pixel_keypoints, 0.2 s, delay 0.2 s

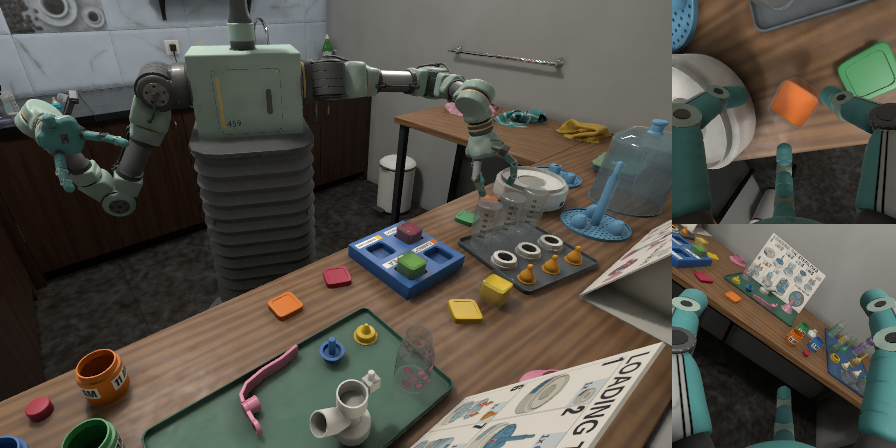R -523 -151 777, 76 40 -51, -64 34 -69, 142, tips 0 -82 147, 71 41 147, -71 41 147. L 425 -110 1034, 33 85 40, -70 51 -51, 77, tips 0 46 147, 40 -23 146, -40 -23 147. Base. Camera 528, 1 -85 -52

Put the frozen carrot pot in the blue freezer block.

R224365500287378500201402500 L643394511642467510658439516t500501500i500501501m500500500 B500500500
